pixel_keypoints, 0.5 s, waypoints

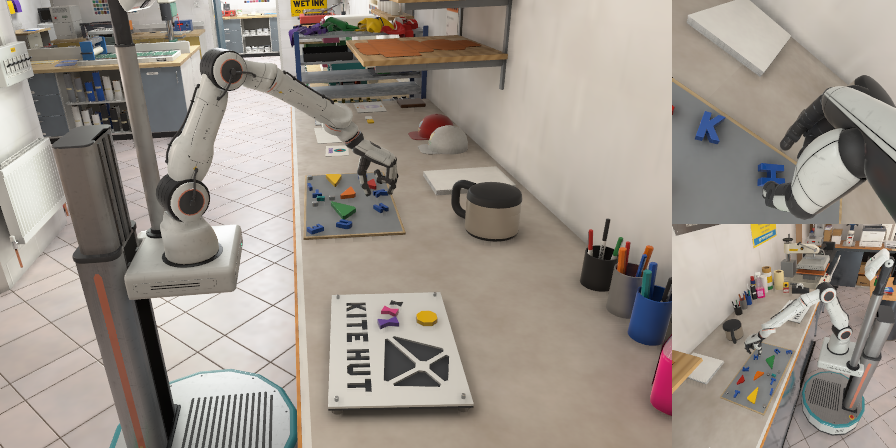R 146 -115 1829, 4 90 42, 100 -7 4, 32, tips 21 29 176, 22 104 178, 9 62 105, -14 57 94, -30 56 84. Base. Camera 764, -4 -90 -43

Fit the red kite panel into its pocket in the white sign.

R532378594525425591541423592t500500500i500500500m500500500r500500500l501500500 B500500500
